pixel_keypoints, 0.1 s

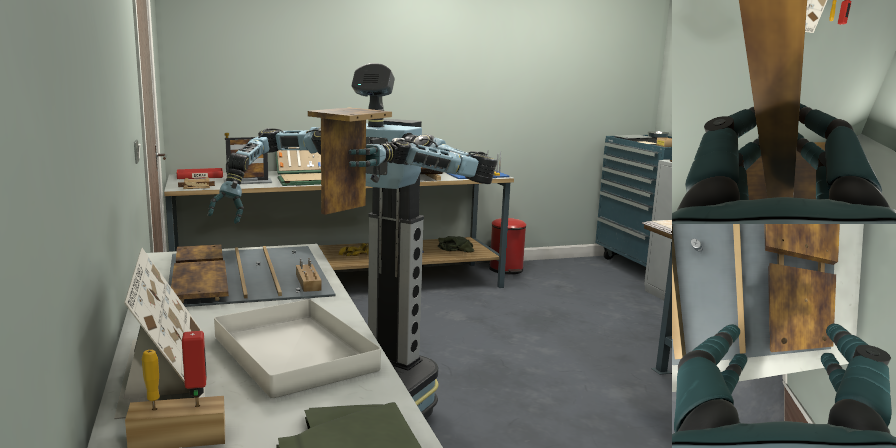R -433 -32 2576, -23 95 -19, -93 -28 -26, 90, tips 19 -54 131, 19 52 132, -19 52 132, -19 -52 131. L 43 -202 2037, -73 16 -66, 68 18 -71, 8, tips 19 9 130, 19 -16 130, -19 -16 130, -19 9 131. Base. Camera 759, 0 -97 -24

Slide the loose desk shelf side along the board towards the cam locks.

R381450491393498497362493497t500499500i500503500m500503500r500497500 L540393500515400502511398498t500468477i500547459m501546463r501456459 B500500500
